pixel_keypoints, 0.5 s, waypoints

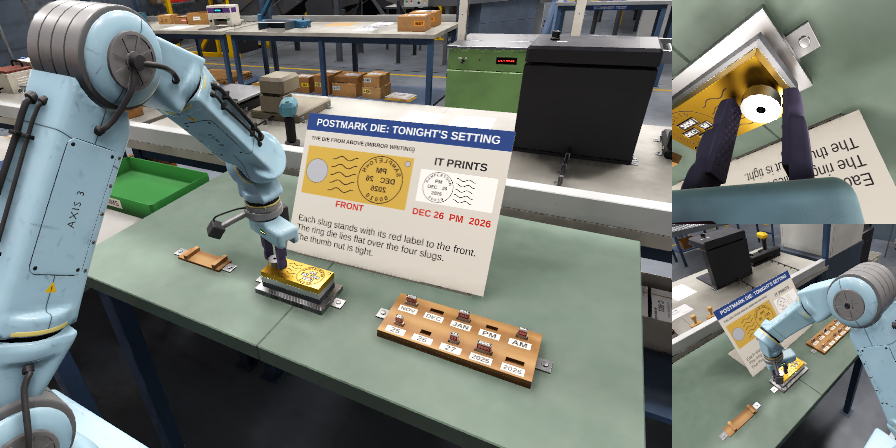R -126 58 859, 5 86 50, -64 -36 68, 34. Base. Camera 542, -6 -86 -51

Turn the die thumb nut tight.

R422466483445546513417555456 B500500500
